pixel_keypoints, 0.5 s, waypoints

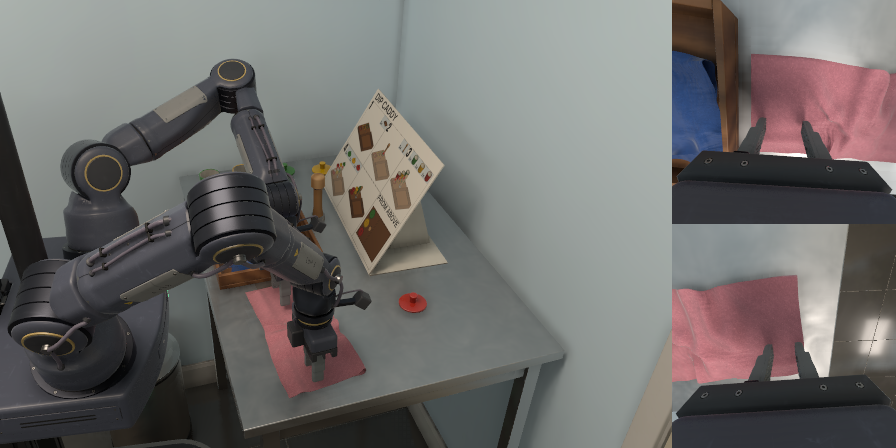R -40 262 1169, -2 83 56, 36 53 -77, 30. L -116 141 1345, -2 83 56, 36 53 -77, 50. Base. Camera 900, 2 -83 -56

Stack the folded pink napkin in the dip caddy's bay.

R458598493453652502466694485 L478503481485592480472558484 B500500500
